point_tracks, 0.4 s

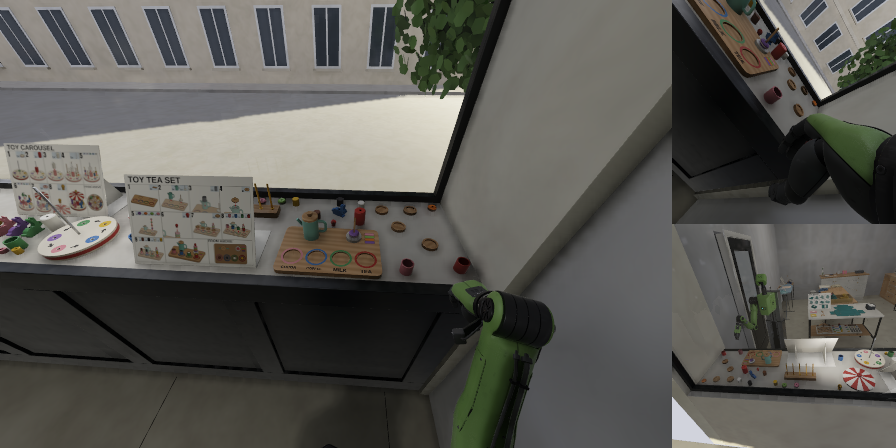R 313 220 543, 32 72 62, -6 -63 77, 45, tips 15 17 124, 24 77 125, 6 77 125, -10 40 66. Base. Camera 599, 0 -77 -63
0: (466.4, 286.9, 0.469)
1: (471.2, 327.2, 0.518)
2: (457.6, 301.6, 0.569)
3: (0.015, 0.017, 0.124)
4: (0.024, 0.077, 0.125)
5: (0.006, 0.077, 0.125)
6: (-0.010, 0.040, 0.066)
base: (0.000, 0.000, 0.000)

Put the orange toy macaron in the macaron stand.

0: (465.8, 286.5, 0.470)
1: (470.7, 326.9, 0.519)
2: (457.1, 301.2, 0.570)
4: (0.024, 0.078, 0.125)
base: (0.018, 0.000, -0.017)
